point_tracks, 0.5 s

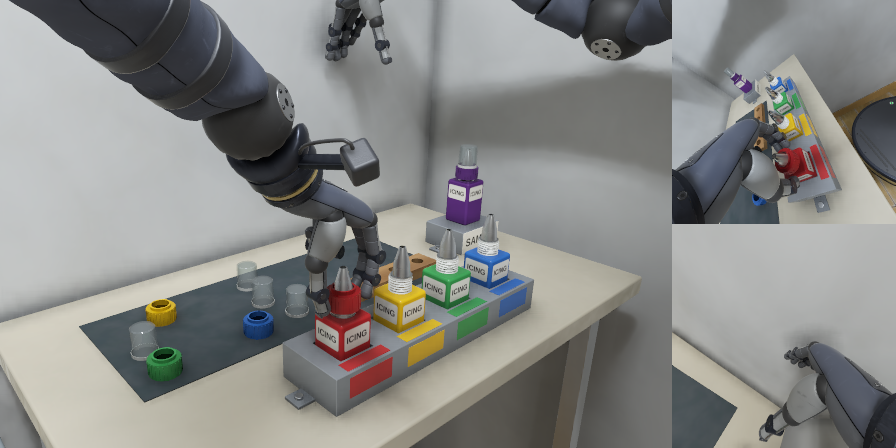R 35 -270 920, 0 94 34, -70 -25 67, 96, tips 15 -12 123, 21 106 124, 4 106 125, -13 107 122, -28 104 102. L 7 72 596, -1 94 34, -64 25 -72, 44, tips 15 -17 124, 24 -76 125, 7 -77 125, -10 -40 64, -22 -40 58. Camera 374, 0 -94 -34
0: (358.2, -28.3, 0.879)
1: (384.4, 55.6, 0.881)
2: (331.6, 52.0, 0.959)
3: (0.015, -0.012, 0.123)
4: (0.021, 0.106, 0.124)
5: (0.004, 0.106, 0.125)
6: (-0.013, 0.107, 0.122)
7: (-0.028, 0.104, 0.102)
10: (342.9, 180.6, 0.556)
11: (320.8, 303.8, 0.573)
12: (360.3, 282.6, 0.619)
13: (0.015, -0.017, 0.124)
14: (0.024, -0.076, 0.125)
15: (0.007, -0.077, 0.125)
16: (-0.010, -0.040, 0.064)
17: (-0.022, -0.040, 0.058)

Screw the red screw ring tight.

0: (358.1, -28.6, 0.879)
1: (384.2, 55.3, 0.881)
2: (331.5, 51.7, 0.959)
10: (344.6, 180.5, 0.557)
11: (337.7, 307.0, 0.567)
12: (348.8, 279.8, 0.626)
13: (0.015, -0.018, 0.124)
16: (-0.010, -0.040, 0.066)
17: (-0.021, -0.040, 0.059)
